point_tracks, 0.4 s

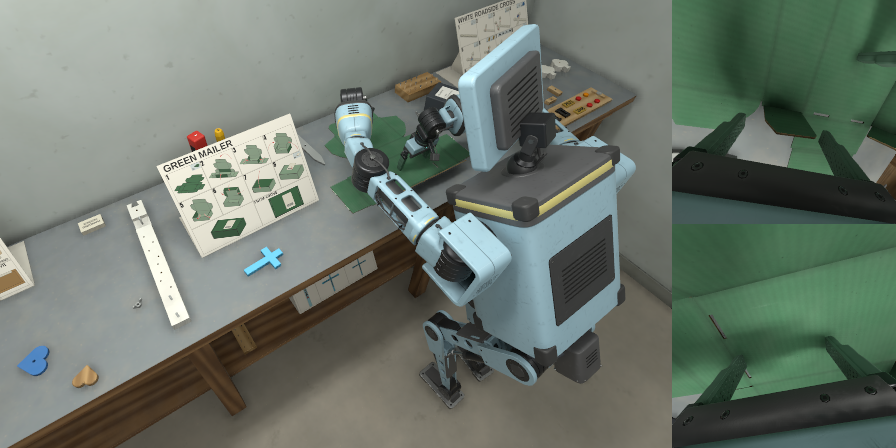R 280 -230 1511, -13 45 88, -84 42 -34, 109. L 72 -252 1475, 10 71 70, 54 55 -64, 102. Base. Camera 1053, 0 -62 -78
0: (422.4, 138.7, 1.405)
1: (425.8, 153.1, 1.533)
2: (398.0, 166.4, 1.489)
10: (353.0, 122.4, 1.391)
11: (365.5, 159.8, 1.436)
12: (345.9, 144.6, 1.514)
base: (0.000, 0.000, 0.000)

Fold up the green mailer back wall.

0: (421.3, 142.9, 1.418)
1: (425.4, 156.5, 1.545)
2: (398.2, 170.9, 1.502)
10: (361.2, 125.3, 1.379)
11: (373.5, 163.8, 1.421)
12: (351.9, 147.2, 1.503)
base: (0.000, 0.000, -0.001)
